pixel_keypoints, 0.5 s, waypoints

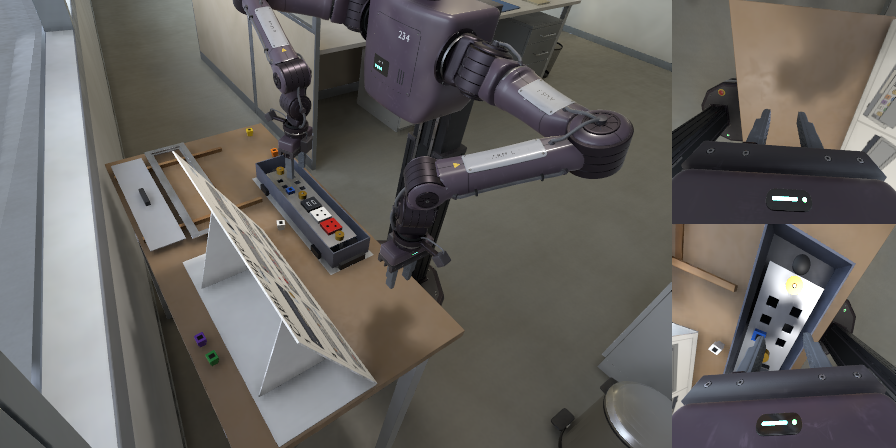R -117 -162 1231, -5 73 69, 46 -59 66, 54. L 143 123 955, -6 72 69, -83 34 -43, 38. Base. Camera 830, 6 -73 -69

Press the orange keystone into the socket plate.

R440324586444385581440367580 L570524500551587500571572500 B500500500
